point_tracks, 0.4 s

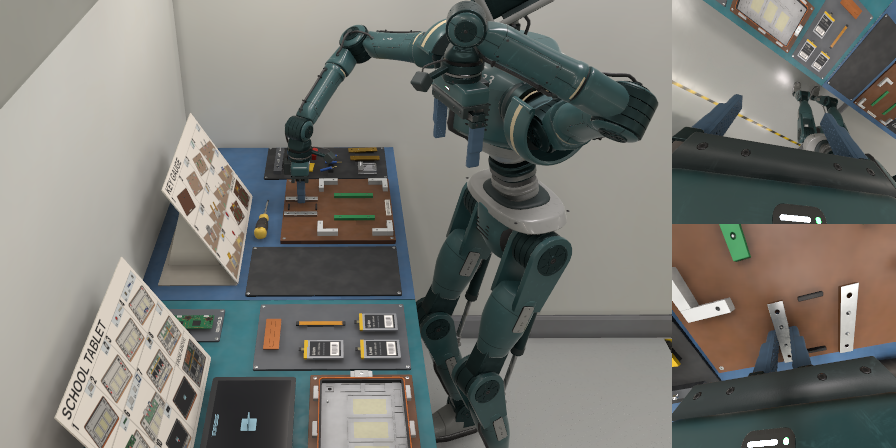R -97 -77 2175, 1 85 53, 0 53 -85, 17. L 204 -135 1322, 0 85 53, -34 -50 80, 110. Base. Camera 1109, 0 -85 -53
0: (299.2, 157.4, 2.112)
1: (300.7, 192.3, 2.191)
2: (300.2, 198.9, 2.159)
10: (460.4, 77.0, 1.259)
11: (437.4, 128.4, 1.374)
12: (473.1, 160.1, 1.270)
base: (0.000, 0.000, 0.000)

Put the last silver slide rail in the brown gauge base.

0: (299.2, 158.1, 2.113)
1: (300.8, 191.6, 2.198)
2: (300.1, 200.9, 2.154)
10: (460.6, 77.0, 1.258)
11: (437.6, 128.4, 1.374)
12: (473.3, 160.1, 1.270)
